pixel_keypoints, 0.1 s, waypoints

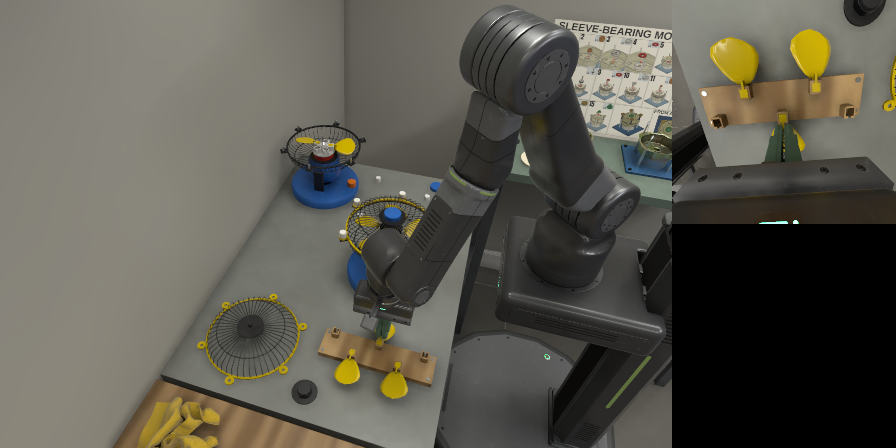R 93 216 959, 2 72 69, -95 -21 24, 2. Base. Camera 862, -2 -72 -69

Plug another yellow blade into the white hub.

R548603499548659500541656499 B500500500
